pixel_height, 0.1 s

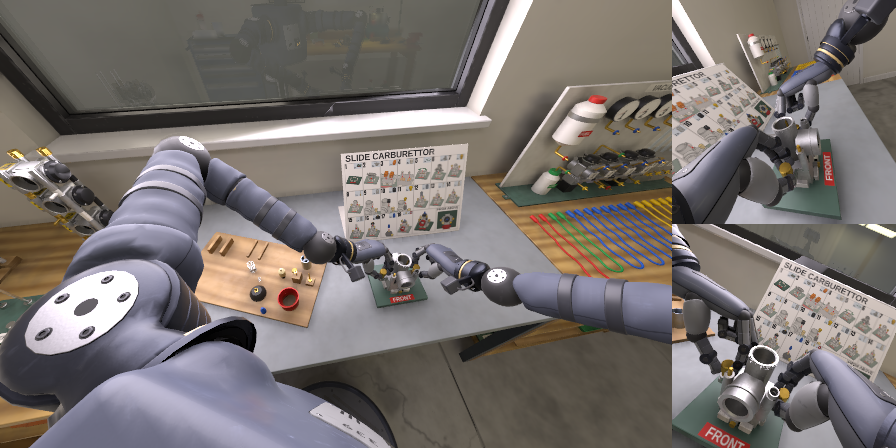R 225 550 327, -32 93 17, -18 -24 95, 10, tips 15 34 123, 23 57 125, 6 61 125, -10 41 57, -22 41 52. L 128 550 313, 39 91 -14, -77 24 -59, 10, tips 16 -35 124, 25 -59 125, 6 -61 125, -10 -41 58, -22 -41 53. Base. Head 32 48. Camera 632, 0 74 67, 100 0 0

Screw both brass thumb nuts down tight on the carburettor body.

R416267083501510499490t502521492i498490496m500487494r500501499l500500499 L381271084501510500490t501477490i497510496m500512495r500500499l500499498 B500500500
